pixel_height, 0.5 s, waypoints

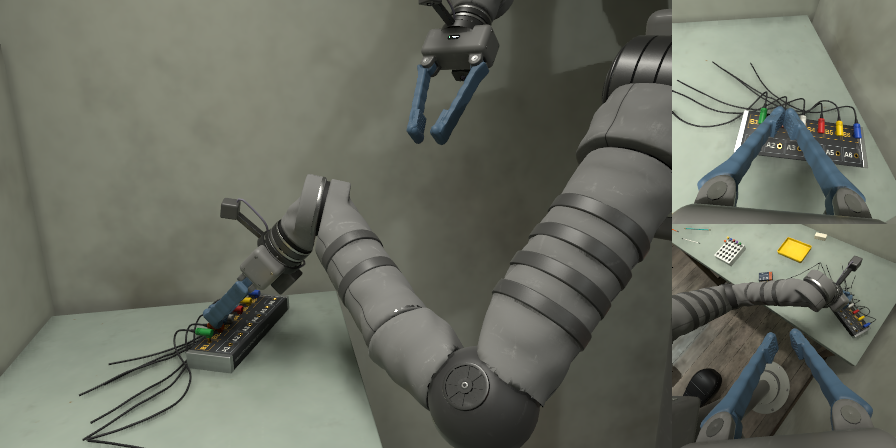R 122 101 787, -40 76 -50, -78 0 63, 20. L -198 363 789, -69 69 22, 30 -1 95, 0. Camera 417, -1 28 96, 100 5 0

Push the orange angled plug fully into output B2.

R427130315500500500500 L216314053498500498501
